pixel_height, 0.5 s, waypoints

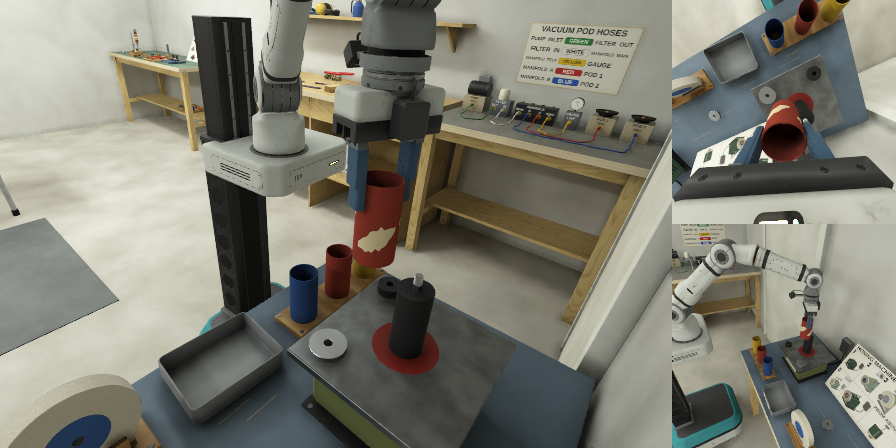R 61 182 392, 0 100 -1, 88 0 48, 55. Base. Camera 549, 2 50 87, 100 -5 0

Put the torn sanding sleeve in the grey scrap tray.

R245202336500471500498 B500500500
